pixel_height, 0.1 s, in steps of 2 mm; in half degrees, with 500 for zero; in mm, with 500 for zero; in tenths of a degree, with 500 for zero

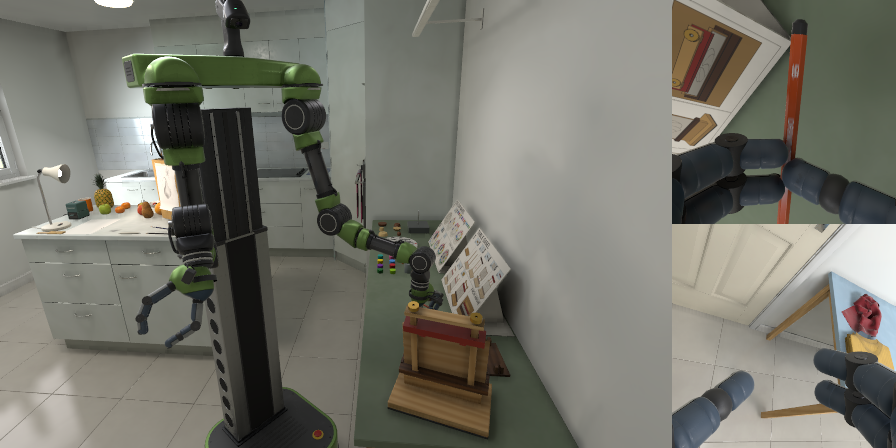R -360 418 617, -45 63 -64, -82 -57 1, 38, tips 0 -28 145, 12 27 146, -12 27 147. L 328 729 1172, 48 80 35, -68 59 -44, 0, tips 0 8 128, 12 -7 130, -12 -6 130. Base. Camera 1618, -1 32 95, 100 3 0

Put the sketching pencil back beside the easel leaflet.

R158332600500500500499t500500500i500500500m500500500 L433308441483463495500t500491498i500518482m500517482 B500500500
